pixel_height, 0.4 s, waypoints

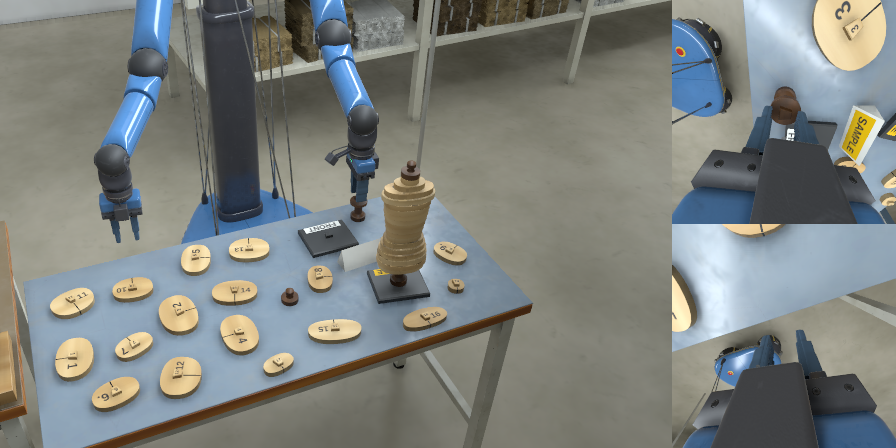R -497 1114 1362, 0 100 0, -96 0 -26, 34. L 92 1082 1525, 0 100 0, 30 0 -96, 34. Base. Camera 1166, 2 62 79, 100 -3 0

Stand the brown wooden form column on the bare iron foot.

R126234052 L358195073500501500466
